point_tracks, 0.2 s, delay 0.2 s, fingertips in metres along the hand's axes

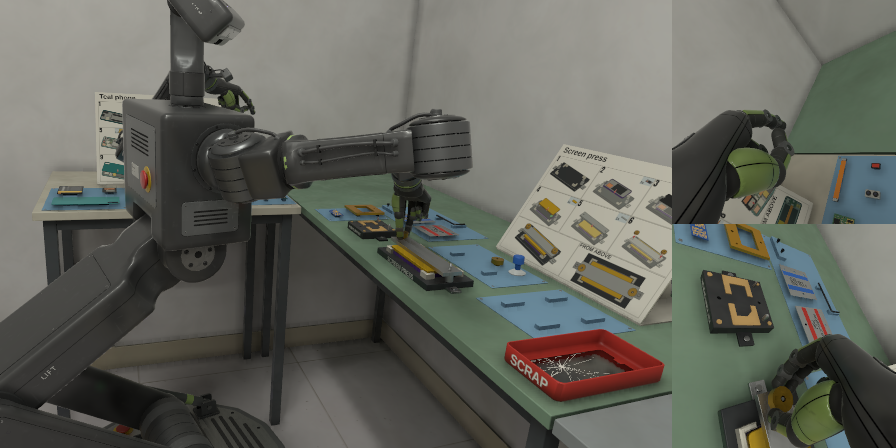R 150 18 1230, -7 96 27, 36 -23 90, 19, tips 13 29 124, 23 62 124, 6 65 125, -9 40 63, -21 39 57. L -295 -309 1579, 9 83 55, -51 52 -68, 0, tips 33 -78 94, 29 -110 121, 5 -40 64, -10 -37 59, -22 -38 55. Base. Camera 403, 8 -96 -28
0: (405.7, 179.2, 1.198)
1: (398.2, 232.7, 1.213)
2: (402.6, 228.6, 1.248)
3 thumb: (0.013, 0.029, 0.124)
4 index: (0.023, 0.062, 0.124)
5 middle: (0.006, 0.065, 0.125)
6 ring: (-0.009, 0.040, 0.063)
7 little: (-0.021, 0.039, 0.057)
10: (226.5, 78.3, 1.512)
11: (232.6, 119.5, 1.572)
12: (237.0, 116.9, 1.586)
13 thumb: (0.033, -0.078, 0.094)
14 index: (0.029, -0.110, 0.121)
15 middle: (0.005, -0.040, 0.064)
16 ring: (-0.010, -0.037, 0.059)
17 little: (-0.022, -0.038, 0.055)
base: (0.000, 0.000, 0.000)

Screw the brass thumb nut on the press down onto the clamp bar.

0: (406.7, 178.5, 1.198)
1: (396.8, 230.1, 1.226)
2: (405.8, 229.6, 1.235)
3 thumb: (0.020, 0.051, 0.117)
4 index: (0.022, 0.054, 0.122)
5 middle: (0.006, 0.053, 0.120)
6 ring: (-0.010, 0.040, 0.059)
7 little: (-0.021, 0.041, 0.054)
10: (226.7, 78.3, 1.512)
11: (232.8, 119.4, 1.572)
12: (237.2, 116.9, 1.586)
13 thumb: (0.033, -0.078, 0.095)
16 ring: (-0.010, -0.037, 0.058)
